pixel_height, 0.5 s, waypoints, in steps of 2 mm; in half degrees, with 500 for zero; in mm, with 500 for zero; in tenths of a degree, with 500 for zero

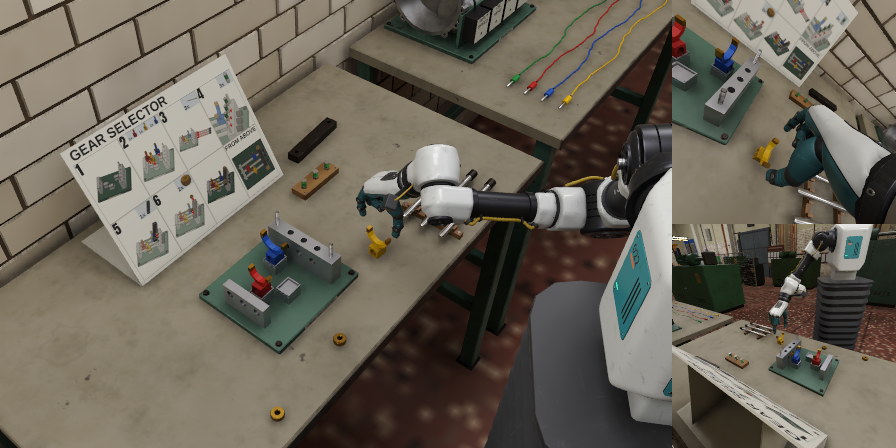R 96 1008 982, 0 100 0, -73 0 68, 47, tips 15 5 124, 15 89 126, 6 43 74, -10 40 66, -21 39 59. Base. Camera 1954, 1 72 69, 100 -1 0

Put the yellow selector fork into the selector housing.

R377231456500502500501t500500500i500501500m500500500r500500500l500500500 B500500500
